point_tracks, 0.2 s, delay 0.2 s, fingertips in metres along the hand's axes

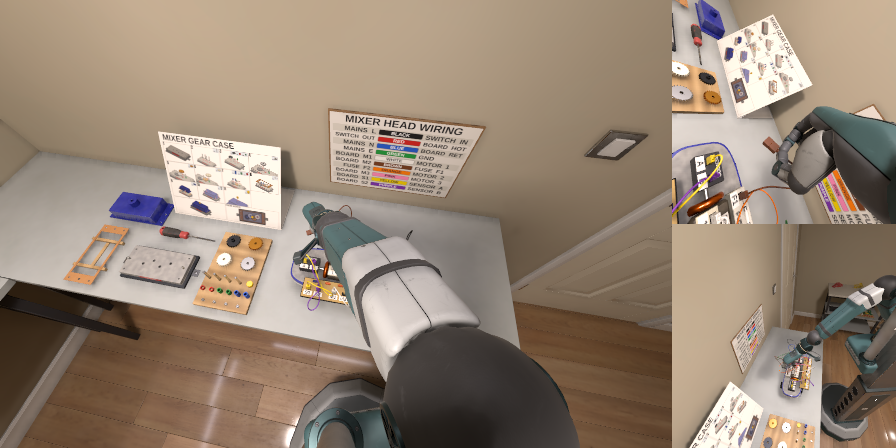R -48 16 724, 7 42 91, -42 -81 41, 0, tips 18 41 107, 19 52 109, 6 45 63. Base. Head 82 58. Camera 855, 0 -53 -85
0: (310.5, 207.9, 0.616)
1: (318.8, 231.9, 0.720)
2: (315.9, 225.8, 0.728)
3 thumb: (0.018, 0.041, 0.107)
4 index: (0.019, 0.052, 0.109)
5 middle: (0.006, 0.045, 0.063)
base: (0.000, 0.000, 0.000)
head: (1.432, 1.014)

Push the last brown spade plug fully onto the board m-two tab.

0: (309.2, 241.1, 0.583)
1: (326.9, 245.3, 0.697)
2: (321.4, 240.2, 0.701)
3 thumb: (0.020, 0.055, 0.097)
4 index: (0.022, 0.038, 0.099)
